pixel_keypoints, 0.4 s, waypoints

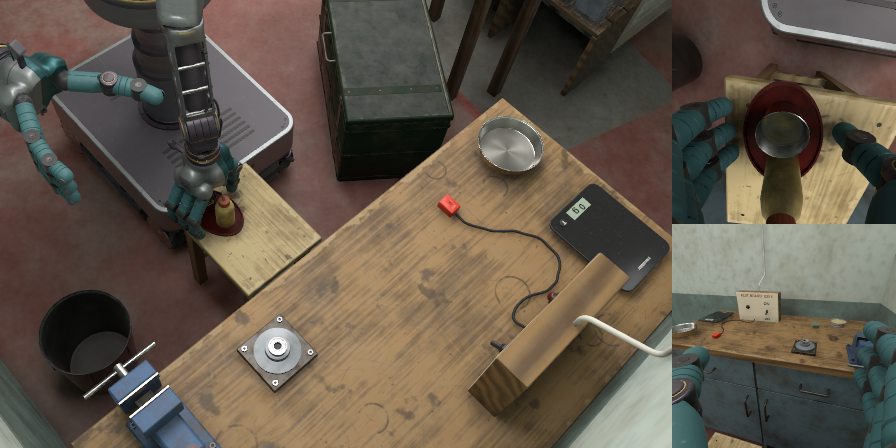R -407 -156 1309, 84 53 -12, -52 73 -45, 202, tips 0 -119 232, 37 116 235, 0 116 235, -37 116 235. L -336 -52 1968, -7 51 86, 61 -66 44, 133, tips 0 82 232, 37 -80 234, 0 -79 235, -37 -79 235. Camera 2173, 9 -48 -87

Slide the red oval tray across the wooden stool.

R220318500312309500230434500 L371431499391447497358492501t500488500i500512500m500512500r500512500
